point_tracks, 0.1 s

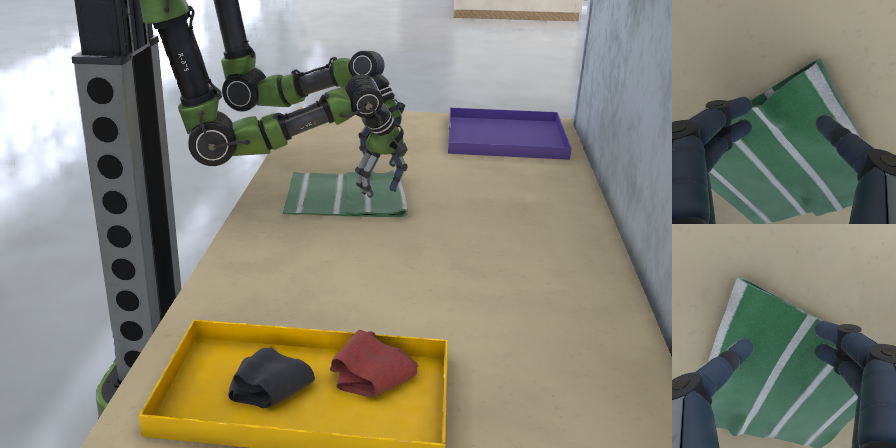R 105 -87 1825, -7 92 39, -84 15 -51, 56, tips 0 -37 145, 12 36 147, -12 36 147. L 117 -176 2012, -7 88 48, 76 36 -55, 58, tips 0 38 145, 12 -37 147, -12 -37 146. Base. Camera 1571, 0 -90 -43
0: (384.4, 137.2, 1.779)
1: (392.7, 184.2, 1.845)
2: (366.3, 188.3, 1.806)
3: (0.000, -0.037, 0.145)
4: (0.012, 0.036, 0.147)
5: (-0.012, 0.036, 0.147)
10: (384.5, 111.3, 1.955)
11: (392.1, 159.7, 1.990)
12: (368.2, 150.4, 2.033)
13: (0.000, 0.038, 0.145)
14: (0.012, -0.037, 0.147)
15: (-0.012, -0.037, 0.146)
base: (0.000, 0.000, 0.000)

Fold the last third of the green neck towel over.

0: (404.3, 134.3, 1.787)
1: (411.0, 182.6, 1.848)
2: (382.6, 183.9, 1.815)
3: (0.000, -0.038, 0.145)
4: (0.012, 0.037, 0.147)
5: (-0.012, 0.037, 0.147)
10: (403.1, 112.3, 1.939)
11: (409.2, 160.8, 1.981)
12: (382.8, 151.0, 2.016)
13: (0.000, 0.039, 0.145)
15: (-0.012, -0.038, 0.146)
